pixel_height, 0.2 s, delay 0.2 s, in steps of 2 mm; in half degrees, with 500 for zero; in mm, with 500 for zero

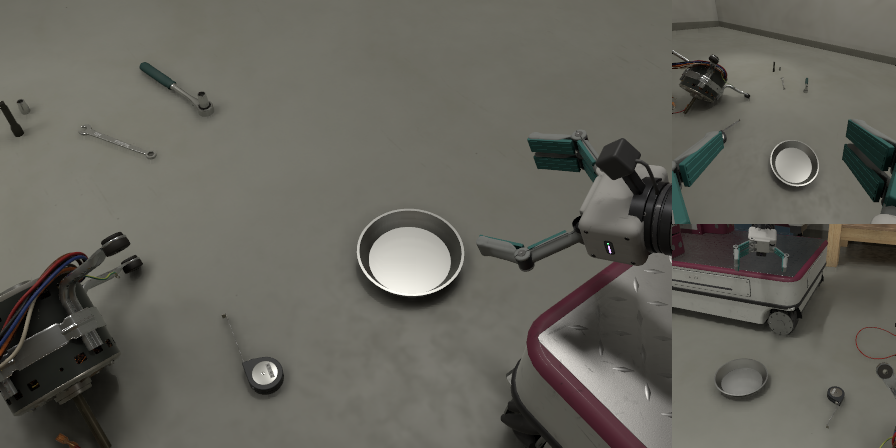R 152 546 452, -75 39 53, 53 -11 84, 120. Camera 847, -4 79 61, 100 5 0

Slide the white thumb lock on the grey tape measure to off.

R492207147518505495501
